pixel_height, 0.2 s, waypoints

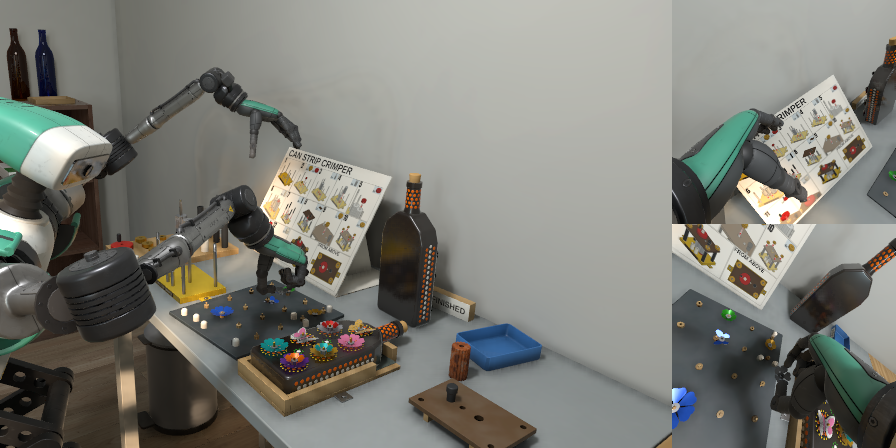R -83 471 1043, 0 100 0, 85 0 52, 13, tips 17 26 106, 18 64 108, 7 43 71, -10 41 63, -21 39 57. L -139 260 1438, 28 93 -23, -92 19 -34, 96, tips 15 12 123, 21 -106 124, 4 -106 125, -13 -107 122, -28 -104 102. Base. Camera 555, 1 30 95, 100 -4 0

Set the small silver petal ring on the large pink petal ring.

R299300087500497500499t500501500i500499499m500500501r500500500l500500500 L274147296501500500500 B500500500
